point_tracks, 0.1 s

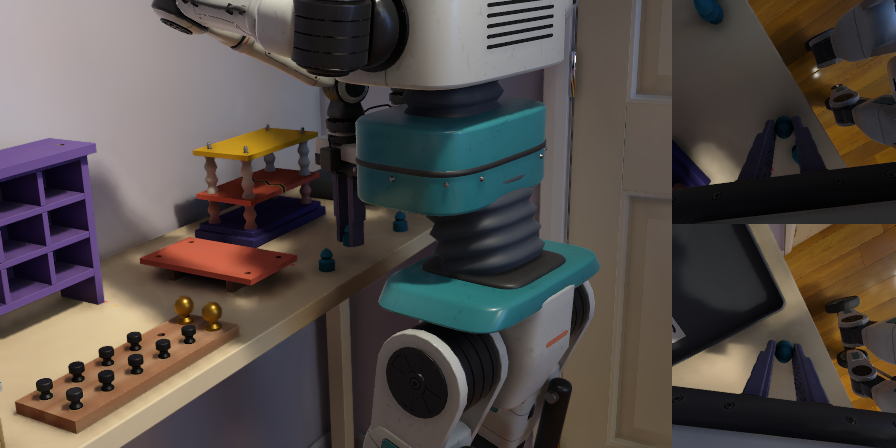R 141 -51 1733, 4 96 29, 38 25 -89, 25. L 24 21 1531, 4 96 29, 57 22 -80, 26. Base. Camera 510, -4 -96 -29
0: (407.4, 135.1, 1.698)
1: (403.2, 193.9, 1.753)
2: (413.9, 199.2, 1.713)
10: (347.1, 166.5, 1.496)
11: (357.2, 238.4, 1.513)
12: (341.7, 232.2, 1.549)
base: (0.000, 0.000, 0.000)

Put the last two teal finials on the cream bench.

0: (408.7, 148.7, 1.705)
1: (407.7, 208.3, 1.749)
2: (411.9, 210.8, 1.731)
10: (347.5, 178.8, 1.502)
11: (352.7, 248.6, 1.529)
12: (346.9, 245.4, 1.546)
